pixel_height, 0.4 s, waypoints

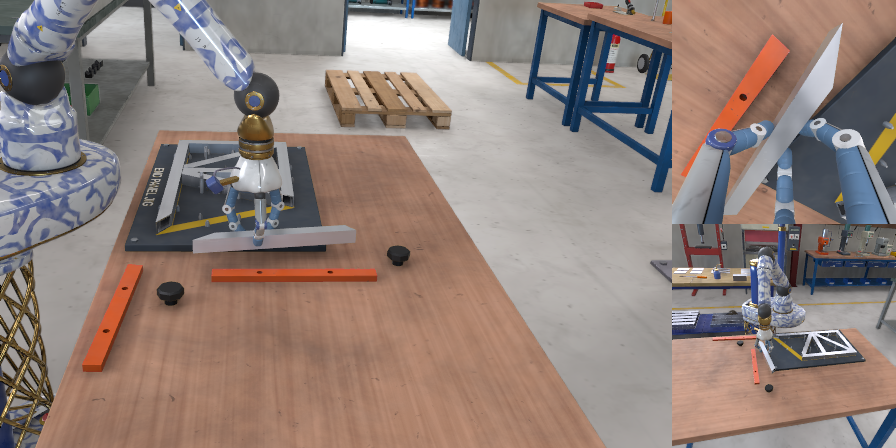R -112 547 1129, 0 100 0, -27 0 96, 32, tips 0 -21 147, 21 14 148, -21 14 148. Base. Camera 604, 2 42 91, 100 -6 0

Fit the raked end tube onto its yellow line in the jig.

R239201099500490500486t500522489i484484491m513486492 B500500500
